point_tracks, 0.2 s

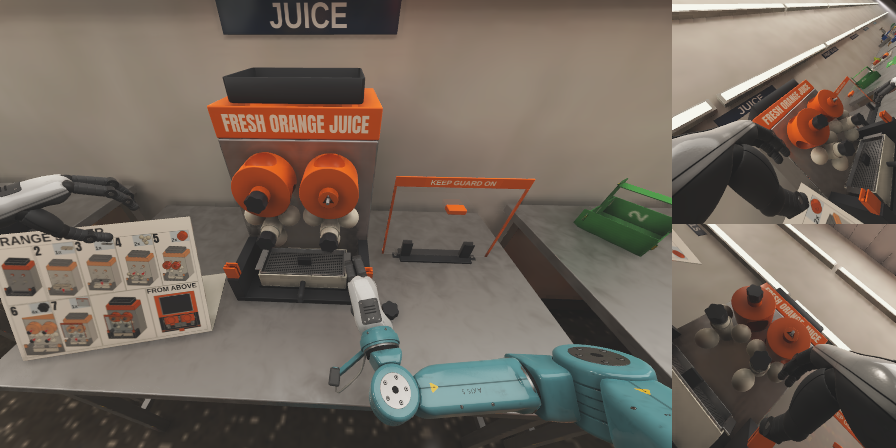R 43 125 510, -5 -13 99, -15 -98 -13, 55, tips 15 12 124, 24 82 125, 7 82 125. L -391 -8 402, 37 36 86, -53 84 -12, 54, tips 15 -13 125, 23 -81 125, 6 -81 126. Base. Head 3 39. Camera 593, 0 -77 -63
0: (363.0, 304.0, 0.391)
1: (356.4, 294.1, 0.515)
2: (351.7, 262.3, 0.505)
3: (0.015, 0.012, 0.124)
4: (0.024, 0.082, 0.125)
5: (0.007, 0.082, 0.125)
10: (5.4, 184.6, 0.299)
11: (101.2, 236.0, 0.398)
12: (128.1, 201.4, 0.406)
13: (0.015, -0.013, 0.125)
14: (0.023, -0.081, 0.125)
15: (0.006, -0.081, 0.126)
base: (0.000, 0.000, 0.000)
head: (0.048, 0.687)

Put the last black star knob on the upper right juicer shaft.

0: (376.5, 301.3, 0.390)
1: (367.4, 300.8, 0.509)
2: (360.2, 267.7, 0.510)
3: (0.015, 0.011, 0.124)
5: (0.007, 0.082, 0.126)
10: (5.4, 184.6, 0.299)
11: (101.2, 236.2, 0.398)
12: (128.2, 201.4, 0.406)
13: (0.015, -0.012, 0.124)
head: (0.046, 0.687)
